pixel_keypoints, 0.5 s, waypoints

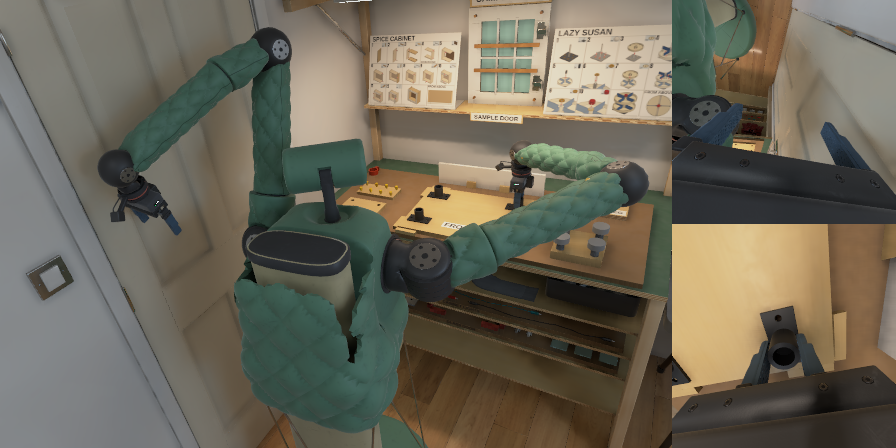R 697 -81 1756, 13 85 52, 53 -50 68, 35. L -470 -1 1227, 16 61 77, -88 -27 40, 110. Base. Camera 991, -14 -85 -51

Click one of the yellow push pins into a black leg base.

R682423499678472497683460501 L302454500307488500342508500 B500500500
